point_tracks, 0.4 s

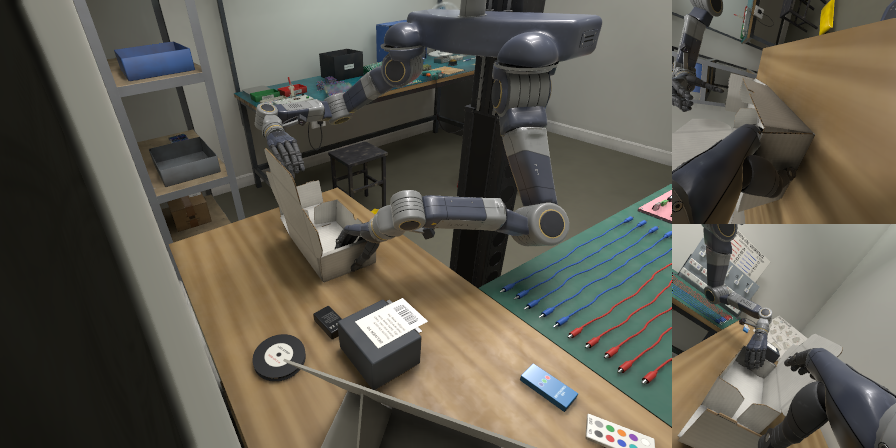R -116 -149 1129, 28 96 0, 29 -8 -95, 96, tips 15 -12 123, 21 106 124, 4 106 125, -12 107 121, -27 101 104. L 40 101 980, -42 85 32, 31 46 -83, 2, tips 19 -41 123, 22 -59 125, 3 -57 124, -12 -55 122, -27 -56 108. Base. Camera 637, -7 -84 -54
0: (283.2, 130.9, 1.129)
1: (291.1, 175.1, 1.184)
2: (298.7, 166.7, 1.073)
3: (0.015, -0.012, 0.123)
4: (0.021, 0.106, 0.124)
5: (0.004, 0.106, 0.125)
6: (-0.012, 0.107, 0.121)
7: (-0.027, 0.101, 0.104)
10: (372.7, 222.4, 0.942)
11: (352.6, 265.9, 0.971)
12: (349.6, 261.1, 0.989)
13: (0.019, -0.041, 0.123)
14: (0.022, -0.059, 0.125)
15: (0.003, -0.057, 0.124)
16: (-0.012, -0.055, 0.122)
17: (-0.027, -0.056, 0.108)
base: (0.000, 0.000, 0.000)

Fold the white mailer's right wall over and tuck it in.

0: (291.2, 157.1, 1.195)
1: (299.2, 199.1, 1.236)
2: (303.6, 189.3, 1.124)
4: (0.021, 0.105, 0.124)
7: (-0.028, 0.104, 0.102)
10: (372.4, 224.3, 0.946)
11: (352.4, 267.3, 0.976)
12: (349.7, 262.9, 0.992)
13: (0.020, -0.080, 0.098)
14: (0.020, -0.037, 0.115)
15: (0.004, -0.048, 0.120)
16: (-0.011, -0.049, 0.119)
17: (-0.027, -0.055, 0.108)
